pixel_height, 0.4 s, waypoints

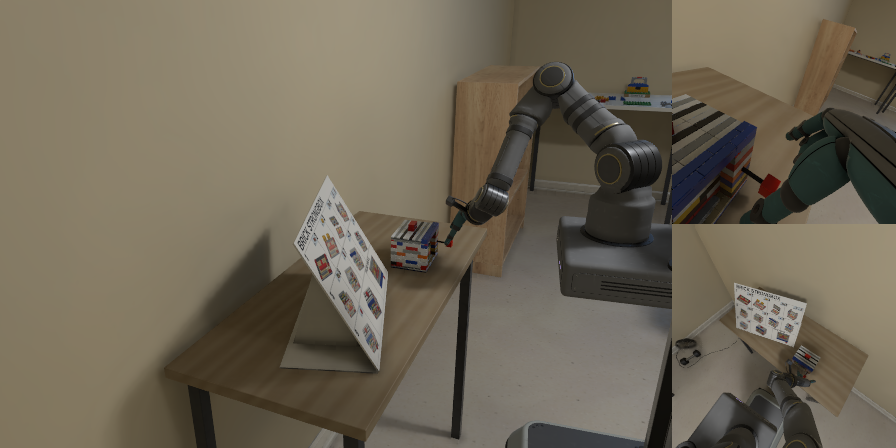R 292 584 1400, -46 85 24, 33 -9 94, 60, tips 12 -10 103, 13 88 104, 5 37 62. Base. Camera 654, -1 37 93, 100 3 0

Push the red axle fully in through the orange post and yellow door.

R441222092516442481499t500500501i500501499m500500500 B500500500
